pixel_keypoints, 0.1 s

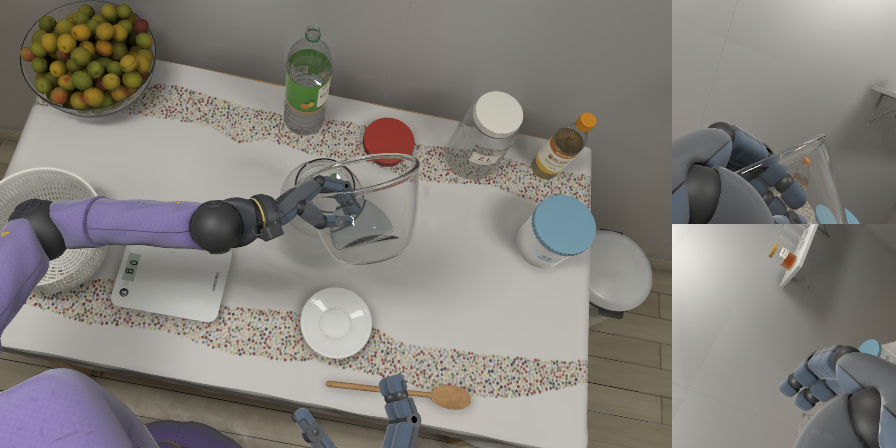R 14 175 608, -31 -92 24, 86 -16 49, 83, tips 17 -11 104, 26 92 107, 7 92 107. L 16 -12 964, 81 42 41, -32 90 -29, 5, tips 19 -34 104, 26 -54 107, 7 -54 107. Camera 2046, 10 -36 -93

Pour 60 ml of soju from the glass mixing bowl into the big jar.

R554905500467794499556745499 L440430496507488495510471495t498477488i500516493m500511495
